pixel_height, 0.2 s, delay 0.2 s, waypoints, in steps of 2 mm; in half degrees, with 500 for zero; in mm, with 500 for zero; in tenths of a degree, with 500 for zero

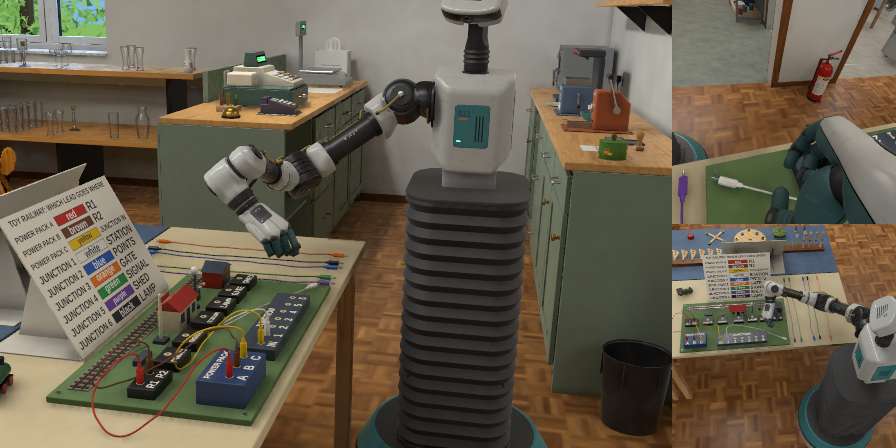R -100 547 1730, 31 91 29, 68 0 -73, 11, tips 17 29 106, 18 65 108, 7 44 74, -10 41 65, -21 39 59. Base. Camera 1416, 1 26 96, 100 -2 0

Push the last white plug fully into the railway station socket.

R298267416499493500499t500500500i500499500m500500500r500500500l501500499 B500500500
